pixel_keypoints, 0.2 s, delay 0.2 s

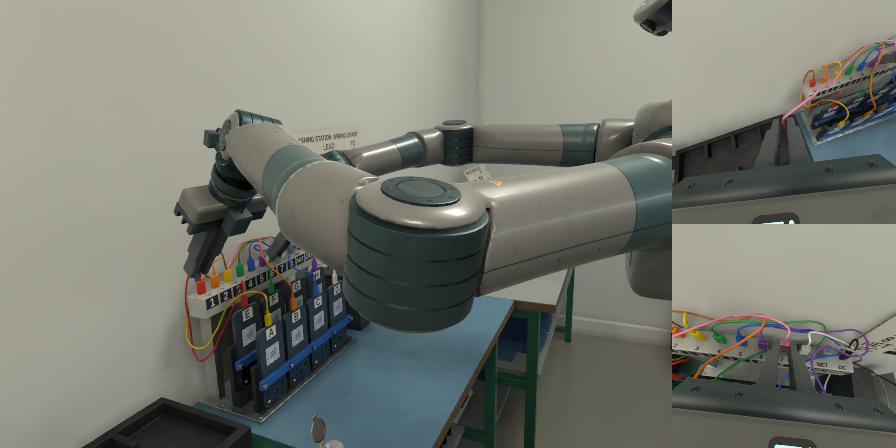R -143 64 1167, -55 68 49, 50 -21 84, 16. L -223 68 793, -44 68 58, 66 -19 72, 12. Base. Camera 566, -5 -98 -21

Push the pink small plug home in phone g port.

R467500503438551509443548497 L383486501366560495356564506 B500500500
